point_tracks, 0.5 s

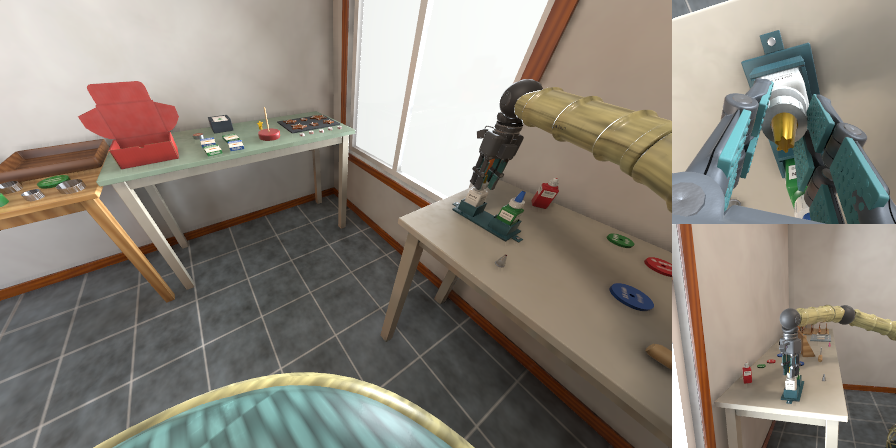R 468 -137 722, 0 78 63, 100 1 -1, 29. Base. Camera 1329, 0 -77 -64
0: (499.7, 142.1, 0.646)
1: (474.7, 179.9, 0.722)
2: (490.4, 179.9, 0.721)
base: (0.000, 0.000, 0.000)

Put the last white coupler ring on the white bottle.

0: (499.8, 141.8, 0.646)
1: (476.3, 176.7, 0.737)
2: (489.0, 182.5, 0.708)
